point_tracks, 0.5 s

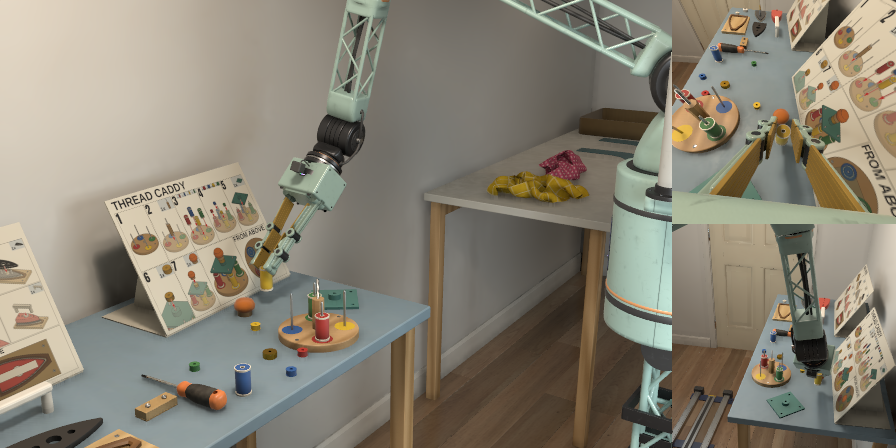R -150 79 1834, -48 84 -26, -71 -20 67, 28. Base. Camera 713, -1 -96 -29
0: (293.4, 213.3, 1.865)
1: (273.6, 261.8, 1.818)
2: (259.2, 256.7, 1.850)
base: (0.000, 0.000, 0.000)

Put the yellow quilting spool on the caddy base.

0: (326.1, 197.7, 1.783)
1: (306.2, 247.9, 1.737)
2: (291.9, 243.5, 1.766)
